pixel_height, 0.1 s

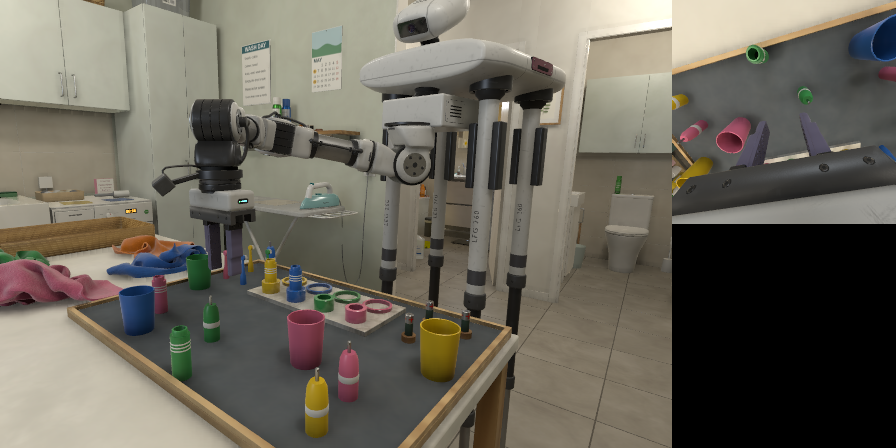R -177 177 609, 2 100 0, -77 1 64, 43. Base. Camera 333, 0 17 98, 100 -2 0

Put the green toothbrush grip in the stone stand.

R199281142499500501500 B500500500
